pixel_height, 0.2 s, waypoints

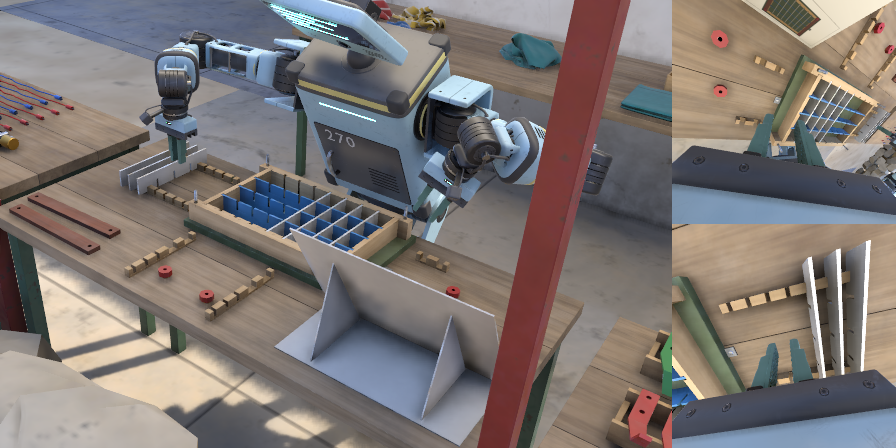R -379 878 1788, 1 100 0, -81 1 58, 18. L 231 751 1335, -36 90 25, -83 -43 35, 30. Base. Camera 960, 3 51 86, 100 -5 0

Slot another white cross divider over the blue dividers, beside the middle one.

R167153078500500501500 L425210208500500500500 B500500500
